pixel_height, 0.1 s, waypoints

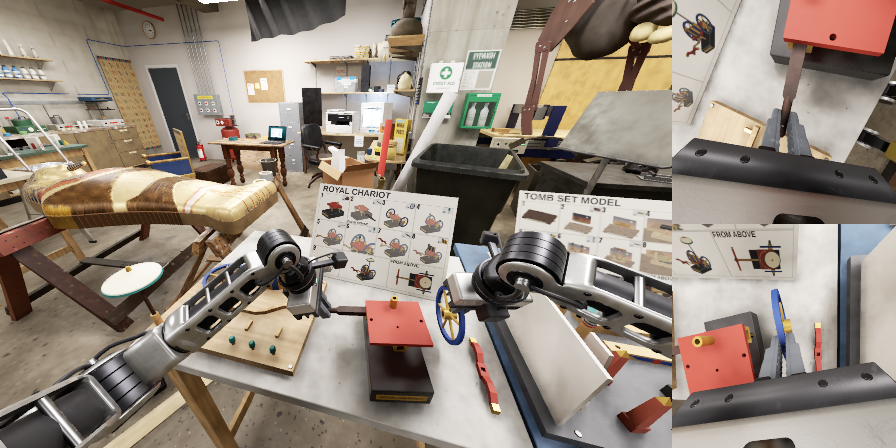R 251 368 315, 2 90 43, 100 -1 -4, 7. L -25 416 350, 35 92 19, -3 22 -98, 11. Base. Camera 489, 0 49 87, 100 0 0

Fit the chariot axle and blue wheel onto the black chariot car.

R459306121499500501493 L337308073498501500490 B500500500
